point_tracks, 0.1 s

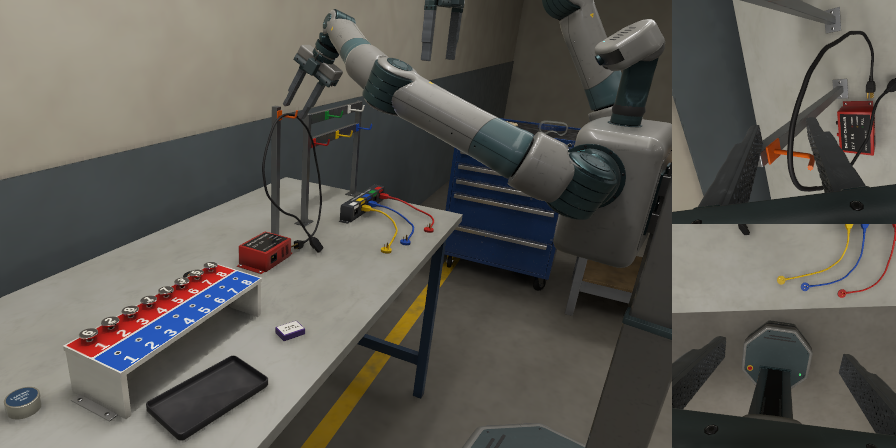R 271 -443 1338, -5 93 37, 61 -26 74, 128. L -116 -333 1461, -48 70 53, 74 65 -17, 50. Camera 662, 5 -93 -37
0: (443.8, 4.9, 1.293)
1: (424.3, 55.0, 1.283)
2: (450.4, 53.9, 1.393)
10: (313.8, 71.4, 1.398)
11: (303.5, 114.6, 1.455)
12: (285.7, 99.8, 1.467)

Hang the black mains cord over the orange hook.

0: (443.9, 4.9, 1.293)
1: (424.3, 54.9, 1.283)
2: (450.4, 54.0, 1.393)
10: (313.9, 71.5, 1.398)
11: (303.6, 114.7, 1.455)
12: (285.6, 99.8, 1.467)
